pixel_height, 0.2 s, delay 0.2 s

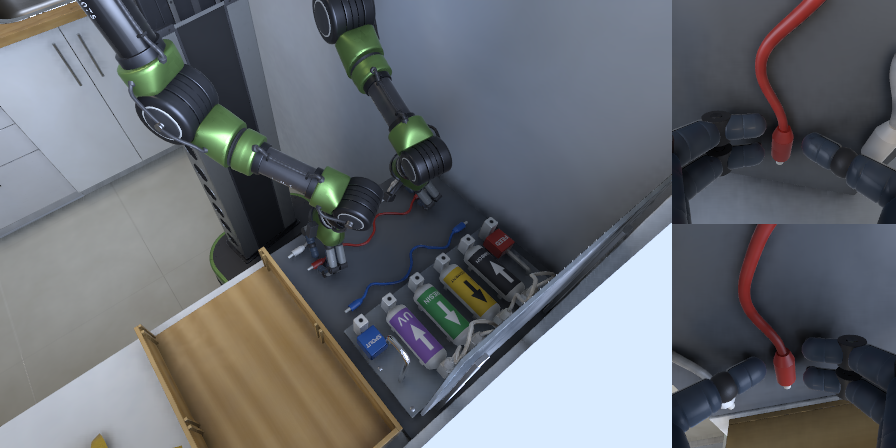R -70 804 434, -20 95 -25, 58 -9 -81, 24, tips 0 -21 129, 12 21 131, -12 20 131. L 166 804 613, 30 95 13, -63 9 77, 24, tips 0 21 130, 12 -20 131, -12 -20 131. Base. Camera 808, -3 83 55, 100 4 0

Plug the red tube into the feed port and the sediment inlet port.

R319263003500500500499t500501501i500497500m500497500 L417196003500500500499t500498500i500503500m500503500 B500500500
